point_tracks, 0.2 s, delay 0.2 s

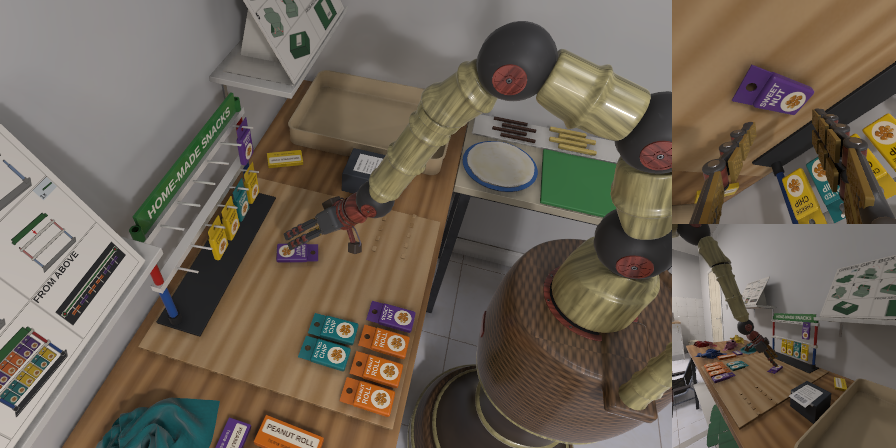R -82 30 1242, -60 30 74, -71 24 -66, 66. Base. Camera 1832, 2 -65 -76
0: (330.6, 220.3, 1.153)
1: (315.3, 230.4, 1.271)
2: (289.8, 239.0, 1.213)
base: (0.000, 0.000, 0.000)

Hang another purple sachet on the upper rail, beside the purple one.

0: (317.4, 213.6, 1.148)
1: (313.6, 239.2, 1.258)
2: (282.4, 230.2, 1.228)
